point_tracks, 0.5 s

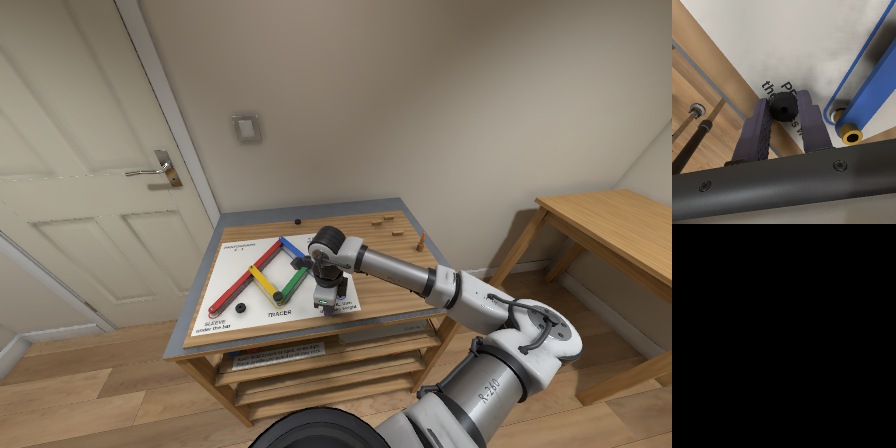R -18 221 602, 0 79 62, 18 -61 77, 25. Base. Camera 1373, 0 -79 -62
0: (327.5, 276.6, 0.527)
1: (326.5, 312.9, 0.584)
2: (330.0, 297.9, 0.619)
base: (0.000, 0.000, 0.000)

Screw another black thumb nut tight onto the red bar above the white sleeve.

0: (320.9, 269.0, 0.510)
1: (321.7, 306.1, 0.569)
2: (323.3, 292.9, 0.599)
